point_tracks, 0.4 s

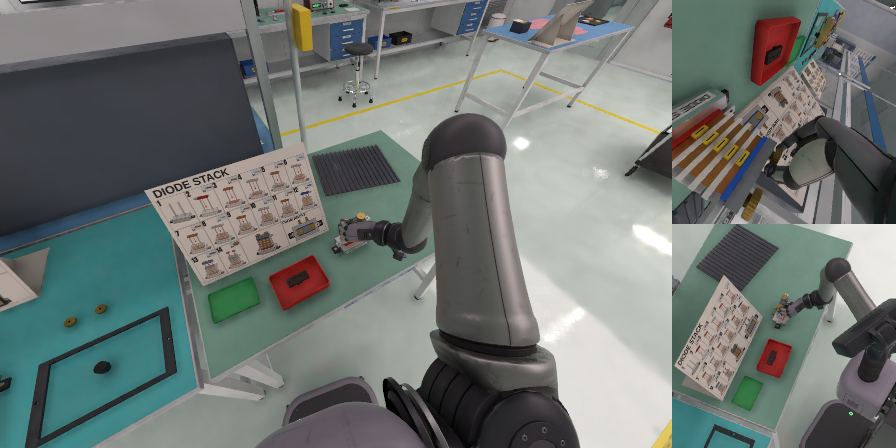R 31 0 696, -32 -40 86, -94 26 -23, 10, tips 12 22 104, 13 53 105, 5 37 61, -9 34 55. Base. Head -18 52. Camera 673, 0 -61 -79
0: (363.2, 242.6, 0.593)
1: (350.6, 221.7, 0.699)
2: (340.9, 224.4, 0.692)
3: (0.012, 0.022, 0.104)
4: (0.013, 0.053, 0.105)
5: (0.005, 0.037, 0.061)
6: (-0.009, 0.034, 0.055)
base: (0.000, 0.000, 0.000)
head: (-0.315, 0.908)

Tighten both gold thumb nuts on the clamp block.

0: (363.3, 242.7, 0.593)
1: (349.1, 222.1, 0.698)
2: (342.8, 223.9, 0.694)
3: (0.020, 0.070, 0.073)
4: (0.023, 0.011, 0.073)
5: (0.005, 0.037, 0.057)
6: (-0.009, 0.034, 0.050)
head: (-0.314, 0.905)
